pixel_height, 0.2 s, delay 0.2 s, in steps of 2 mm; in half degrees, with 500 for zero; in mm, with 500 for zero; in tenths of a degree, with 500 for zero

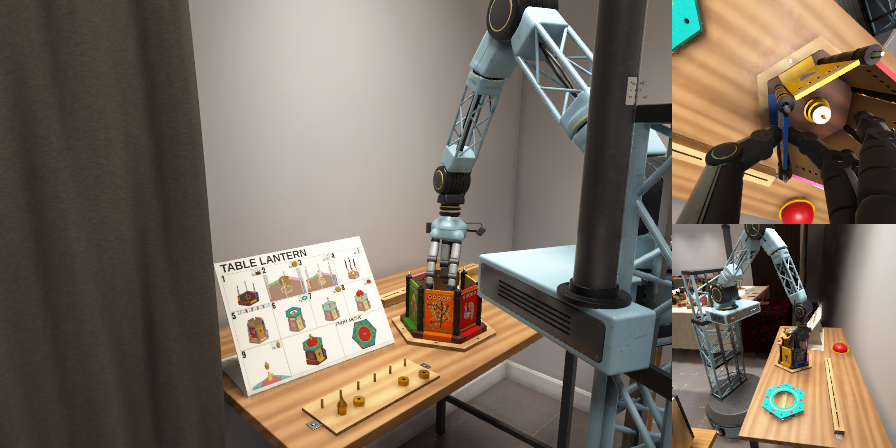R 315 445 1316, -4 99 -9, -38 -10 -92, 0, tips 0 -14 176, 30 99 175, 0 10 178, -30 94 176. Base. Camera 1377, 0 21 98, 100 2 0

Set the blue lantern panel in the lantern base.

R445276463500502500499t500503499i500509495m500496499r500514492 B500500500
